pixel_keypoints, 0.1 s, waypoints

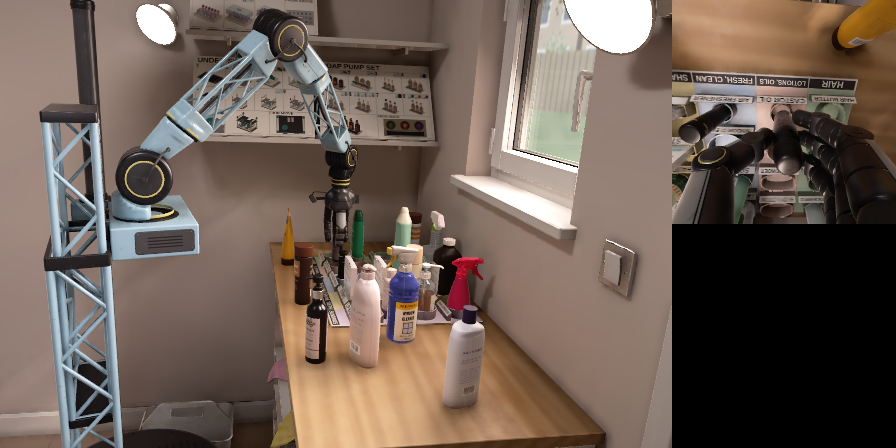R 6 46 1846, -4 95 29, -15 -30 94, 30, tips 0 -25 175, 30 18 177, 0 28 179, -30 19 177. Camera 644, 4 -97 -25

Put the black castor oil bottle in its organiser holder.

R502467499502521503500516496t500507498i500500500m500488497r500500500
